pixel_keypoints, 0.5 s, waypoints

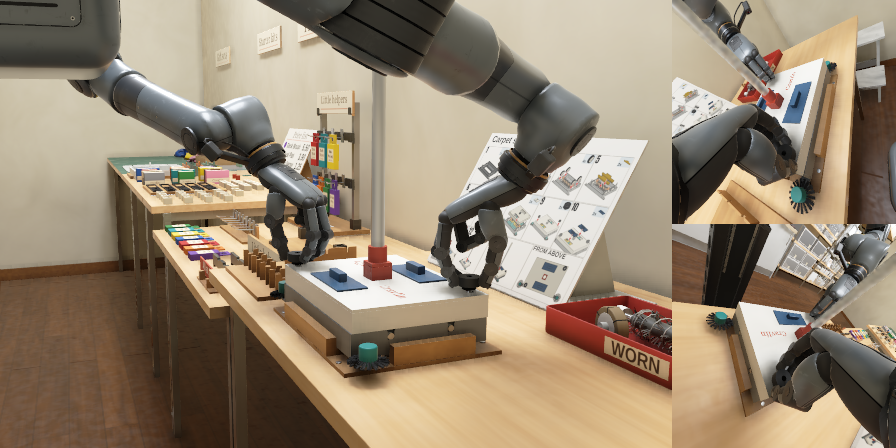R 173 67 891, 1 99 15, -89 -6 45, 22, tips 16 26 123, 25 65 125, 6 65 124, -14 42 56. L -62 42 1044, -1 99 16, -90 -8 42, 21, tips 18 -29 124, 25 -67 124, 6 -67 124, -14 -43 56. Base. Camera 1130, 0 -99 -16

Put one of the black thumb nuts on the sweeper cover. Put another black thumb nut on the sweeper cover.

R633439501636580496627573504t501512497i499494499m500495498r500500500 L458424501456539505460544498t501490498i500504499m500506498r500500500 B500500499
